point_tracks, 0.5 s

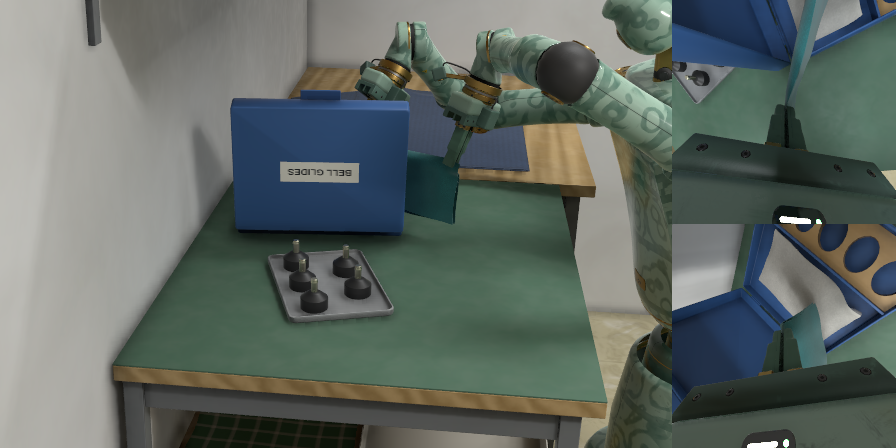R 45 -169 2013, -48 88 -2, 55 32 77, 2. L 209 -116 1886, -36 90 26, 58 -1 82, 2. Base. Camera 747, 2 -93 -37
0: (388.2, 80.9, 2.016)
1: (355.4, 133.0, 2.004)
2: (361.5, 137.5, 2.021)
10: (476.8, 97.2, 1.855)
11: (453.7, 159.0, 1.895)
12: (447.8, 158.5, 1.877)
base: (0.000, 0.000, 0.000)

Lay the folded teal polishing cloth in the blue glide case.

0: (352.7, 88.2, 1.998)
1: (313.9, 134.6, 1.971)
2: (316.4, 138.9, 1.990)
10: (455.6, 89.9, 1.894)
11: (425.4, 147.7, 1.932)
12: (423.6, 148.3, 1.912)
